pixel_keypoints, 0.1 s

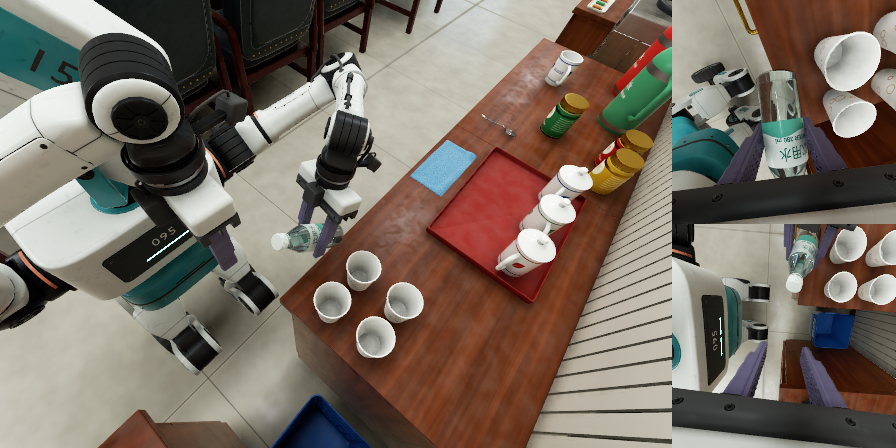R -175 33 460, -8 52 85, 70 64 -31, 50. L -54 36 677, -28 70 66, 62 66 -43, 54. Camera 1513, 8 -52 -85

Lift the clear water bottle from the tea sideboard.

R354460500367510499393554502 L481466494471551477452517472
